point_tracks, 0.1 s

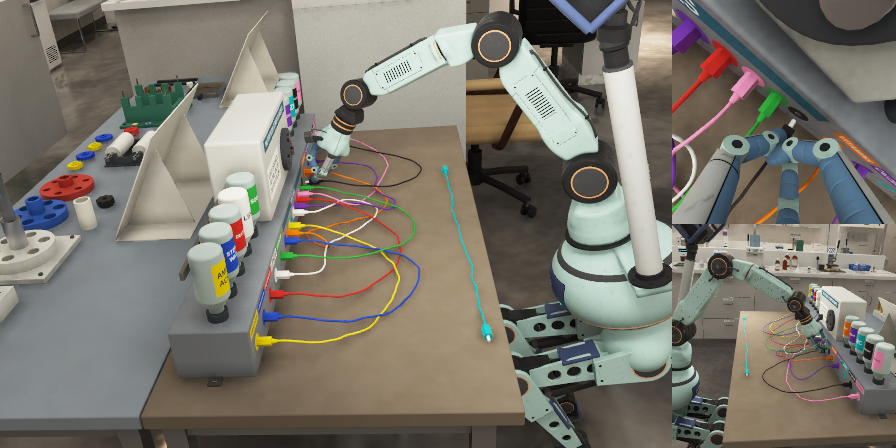R -53 -123 1744, -44 77 47, -10 -56 83, 5, tips 0 -6 146, -11 -5 126, -6 13 149. Base. Camera 767, -9 -88 -47
0: (334.7, 137.4, 1.688)
1: (314.9, 178.1, 1.733)
2: (314.2, 173.3, 1.754)
3: (0.000, -0.006, 0.146)
4: (-0.011, -0.005, 0.126)
5: (-0.006, 0.013, 0.149)
base: (0.000, 0.000, 0.000)

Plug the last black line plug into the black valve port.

0: (333.0, 137.7, 1.687)
1: (313.1, 177.9, 1.735)
2: (312.6, 174.0, 1.752)
3: (0.000, 0.008, 0.138)
4: (-0.010, -0.005, 0.127)
5: (0.004, -0.004, 0.140)
